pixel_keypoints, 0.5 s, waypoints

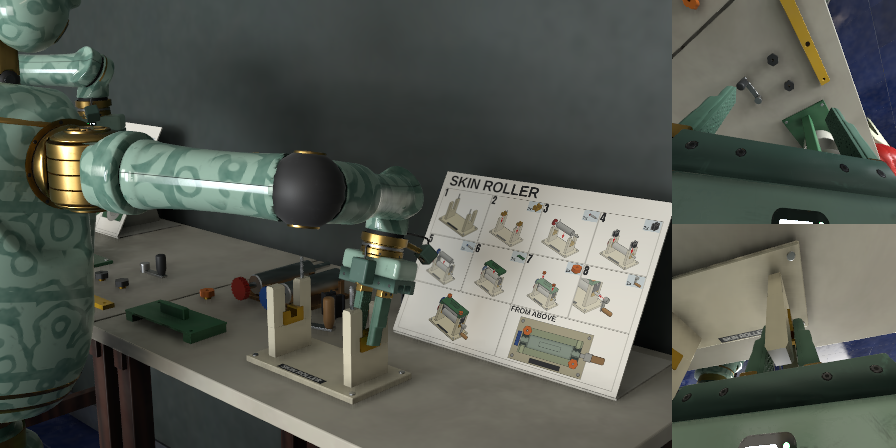R 45 165 1329, -18 98 3, 70 16 -70, 23. L -474 -97 1793, 2 97 22, -100 2 1, 110. Base. Camera 547, -1 -97 -23

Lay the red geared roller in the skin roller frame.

R545545499515655504544670495 L259337500
